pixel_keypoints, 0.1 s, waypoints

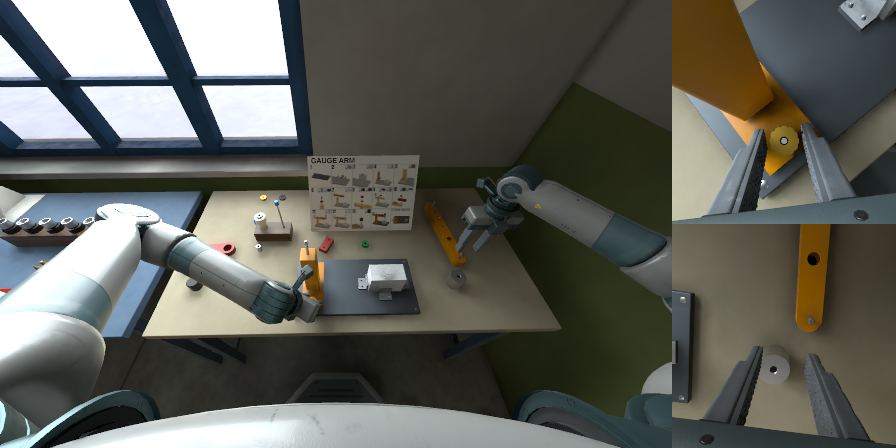R 421 74 712, 0 64 77, 100 -2 1, 46. L -76 244 708, 21 31 93, 86 38 -33, 37. Base. Head 0 50. Camera 736, 0 -64 -77

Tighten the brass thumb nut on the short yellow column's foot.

R649497501620534501640533501 L468617492484614511466612489 B500500500 E500500
